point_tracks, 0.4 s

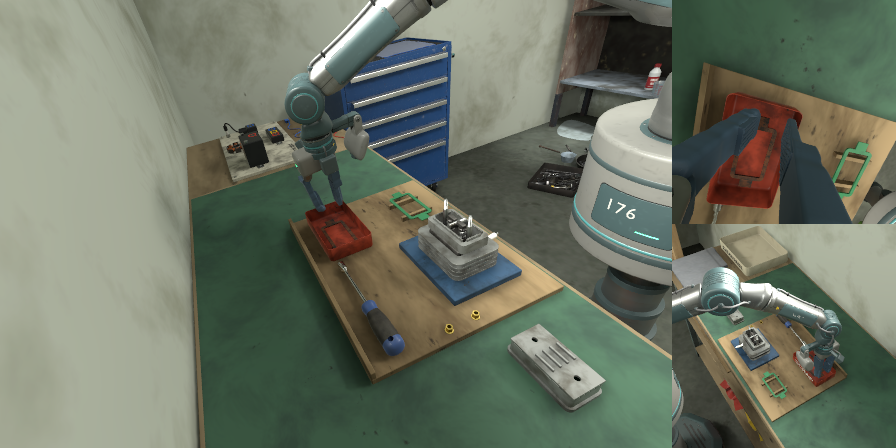R -2 -59 798, 23 72 66, 89 -42 16, 31. Base. Camera 1317, -16 -80 -57
0: (321.6, 155.2, 0.719)
1: (324.7, 202.5, 0.794)
2: (343.7, 193.7, 0.802)
base: (0.000, 0.000, 0.000)

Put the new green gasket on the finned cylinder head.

0: (356.4, 142.1, 0.741)
1: (357.4, 190.4, 0.812)
2: (375.7, 181.8, 0.820)
